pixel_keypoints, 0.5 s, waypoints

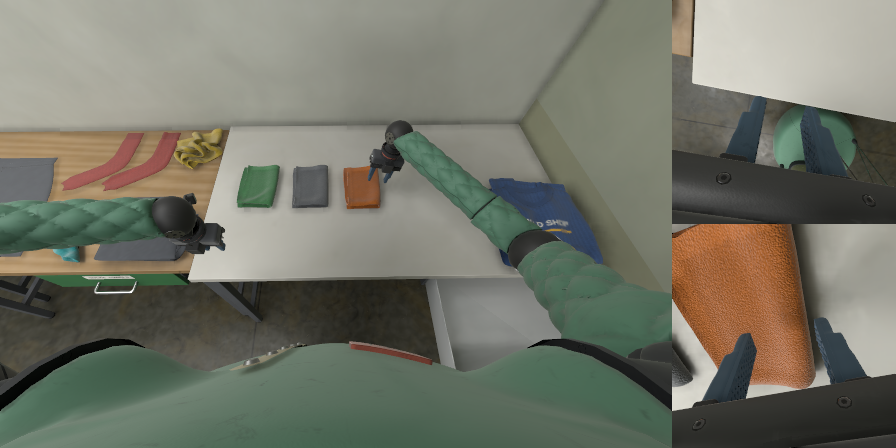R 159 -175 1029, -20 52 83, 98 11 16, 53. L -342 63 761, 0 37 93, 100 0 0, 32. Base. Head 0 58. Camera 1674, 0 -52 -85

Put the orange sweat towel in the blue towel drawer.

R550409537530439534548442534 L359509501388532500369532500 B500500500 E500500
